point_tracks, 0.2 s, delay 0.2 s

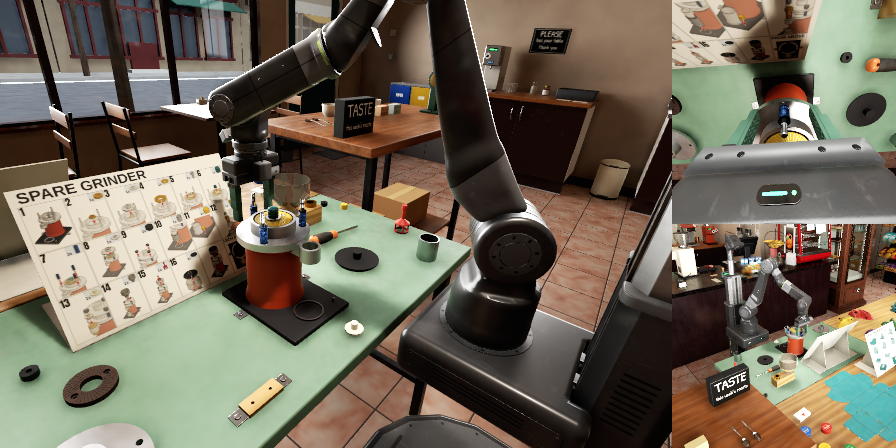R -178 -31 789, -5 90 43, 63 -31 71, 71. Base. Camera 515, 5 -90 -43
0: (249.8, 154.3, 0.738)
1: (235.2, 214.9, 0.757)
2: (268.8, 203.2, 0.822)
base: (0.000, 0.000, 0.000)

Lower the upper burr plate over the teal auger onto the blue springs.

0: (249.7, 149.7, 0.734)
1: (234.7, 210.8, 0.753)
2: (268.8, 199.2, 0.819)
